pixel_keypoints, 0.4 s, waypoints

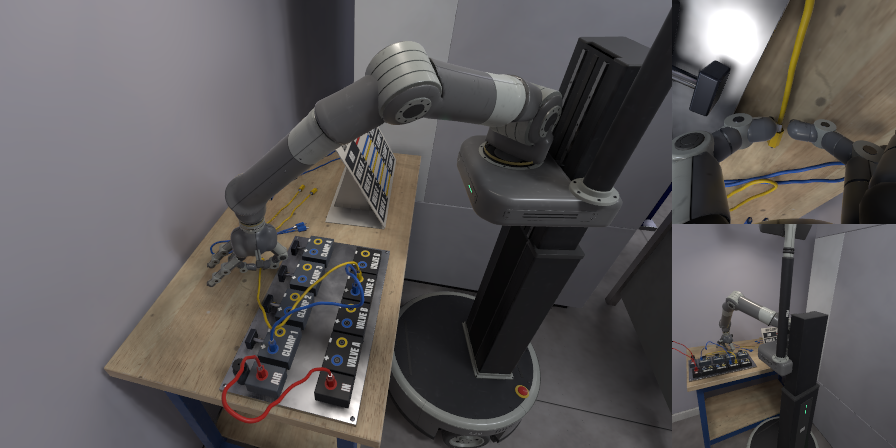R -213 122 982, -8 68 73, -97 13 -22, 10, tips 0 -20 157, 30 123 158, 0 14 157, -30 122 159. Base. Camera 747, -2 -76 -65

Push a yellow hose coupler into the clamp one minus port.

R419527508430567508416571506t500501501i500502498m500504503r500502498 B500500500
